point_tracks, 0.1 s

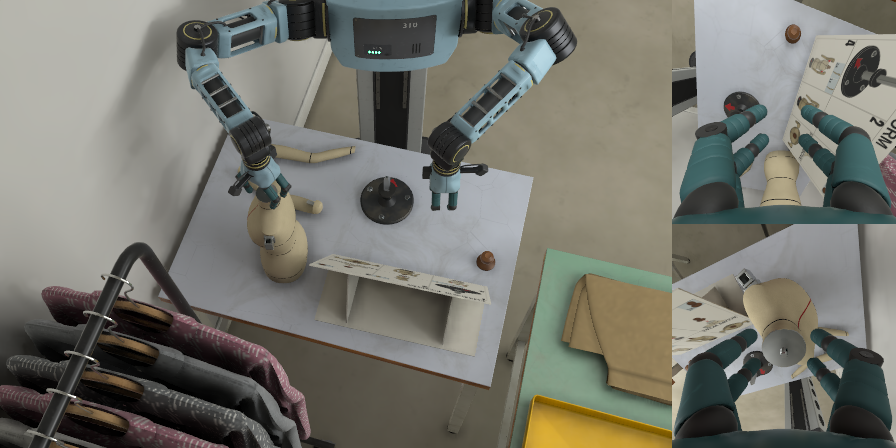R -161 -76 1667, 6 45 89, -80 -51 31, 55, tips 19 -35 132, 19 35 131, -19 35 131, -19 -35 132. L 244 -64 1671, 6 45 89, -1 89 -46, 34, tips 19 25 131, 19 -25 131, -19 -25 131, -19 25 131. Base. Camera 2531, -6 -46 -89
0: (257.0, 162.3, 1.560)
1: (277.5, 198.0, 1.655)
2: (252.6, 181.8, 1.678)
3: (0.019, -0.035, 0.132)
4: (0.019, 0.035, 0.131)
5: (-0.019, 0.035, 0.131)
6: (-0.019, -0.035, 0.132)
10: (444.6, 168.1, 1.564)
11: (441.4, 205.6, 1.658)
12: (439.9, 185.0, 1.683)
13: (0.019, 0.025, 0.131)
14: (0.019, -0.025, 0.131)
15: (-0.019, -0.025, 0.131)
16: (-0.019, 0.025, 0.131)
base: (0.000, 0.000, 0.000)

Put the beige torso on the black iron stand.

0: (258.1, 166.0, 1.574)
1: (278.3, 201.2, 1.668)
2: (253.8, 185.3, 1.692)
10: (444.5, 168.1, 1.564)
11: (441.3, 205.6, 1.658)
12: (439.9, 185.0, 1.683)
14: (0.019, -0.026, 0.131)
15: (-0.019, -0.026, 0.131)
